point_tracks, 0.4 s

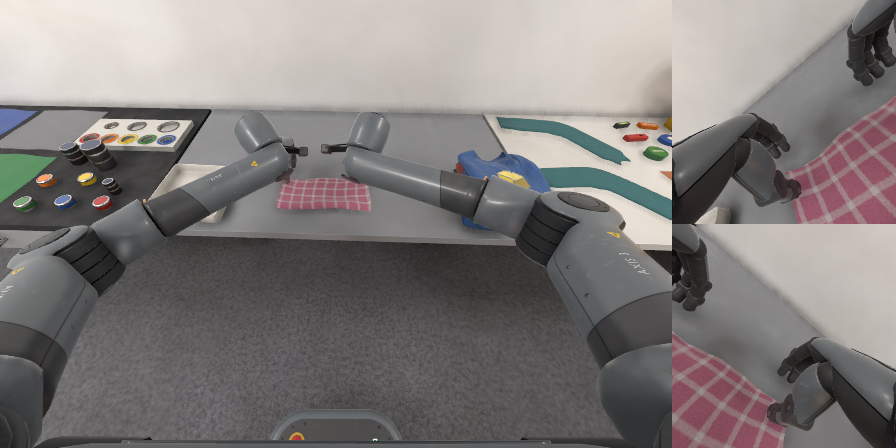R 55 -150 754, 1 58 81, 3 -81 58, 42, tips 17 18 124, 26 76 125, 6 76 125, -15 76 121. L -133 -149 752, 1 58 82, -5 82 -58, 43, tips 17 -17 124, 26 -77 125, 6 -77 125, -15 -77 121. Base. Head 0 50. Camera 1294, 0 -64 -77
0: (357.1, 132.6, 0.657)
1: (354.9, 177.2, 0.736)
2: (354.7, 161.9, 0.772)
3: (0.017, 0.018, 0.124)
4: (0.026, 0.076, 0.125)
5: (0.006, 0.076, 0.125)
6: (-0.015, 0.076, 0.121)
10: (279.6, 133.1, 0.654)
11: (285.4, 177.9, 0.734)
12: (288.8, 161.9, 0.770)
13: (0.017, -0.017, 0.124)
14: (0.026, -0.077, 0.125)
15: (0.006, -0.077, 0.125)
16: (-0.015, -0.077, 0.121)
base: (0.000, 0.000, 0.000)
head: (0.001, 0.873)

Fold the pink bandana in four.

0: (358.7, 123.0, 0.643)
1: (356.3, 171.4, 0.718)
2: (356.0, 153.5, 0.762)
3: (0.017, 0.012, 0.124)
4: (0.027, 0.081, 0.125)
5: (0.006, 0.081, 0.125)
6: (-0.016, 0.082, 0.121)
10: (278.7, 123.4, 0.643)
11: (284.3, 171.8, 0.718)
12: (288.4, 153.0, 0.762)
13: (0.017, -0.011, 0.124)
14: (0.027, -0.083, 0.125)
15: (0.006, -0.082, 0.125)
16: (-0.016, -0.083, 0.121)
head: (0.001, 0.871)
